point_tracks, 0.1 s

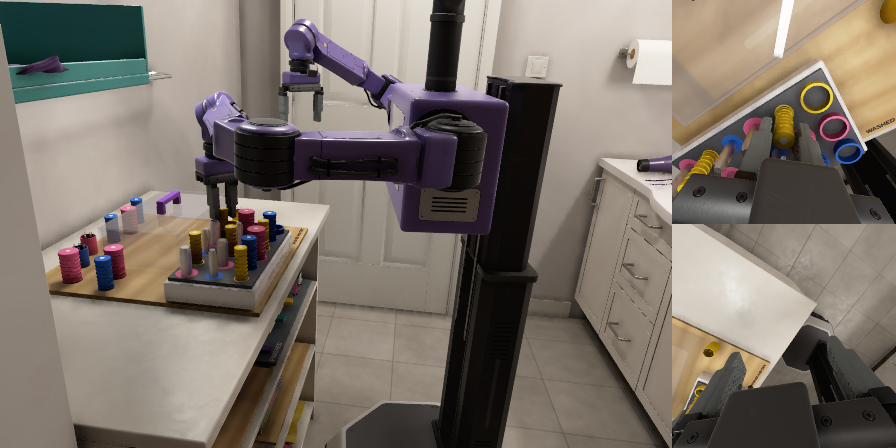R -97 -294 1384, -3 94 35, 84 -16 52, 94. L -244 -24 1076, -4 94 34, 79 -18 59, 28. Camera 1266, 4 -94 -34
0: (300.5, 72.0, 1.342)
1: (281.7, 118.1, 1.354)
2: (317.7, 116.0, 1.414)
10: (219.8, 156.9, 1.034)
11: (232.2, 209.8, 1.090)
12: (211.5, 213.5, 1.061)

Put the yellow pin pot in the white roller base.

0: (300.6, 71.9, 1.342)
1: (281.7, 118.1, 1.354)
2: (317.7, 116.0, 1.414)
10: (219.6, 152.2, 1.031)
11: (234.0, 205.3, 1.089)
12: (209.2, 209.4, 1.056)
